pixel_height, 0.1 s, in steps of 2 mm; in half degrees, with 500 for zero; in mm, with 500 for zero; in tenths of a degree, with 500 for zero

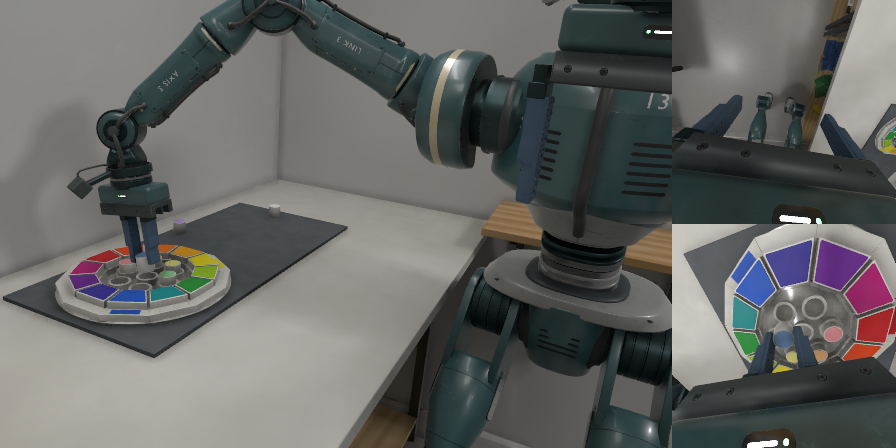R -294 357 816, 14 99 -6, -89 15 42, 27. L 198 88 343, 0 100 0, -85 0 52, 110. Base. Camera 1215, 2 32 95, 100 -7 0

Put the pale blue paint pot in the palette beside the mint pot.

R138264423499500500473 L619200563 B500500500
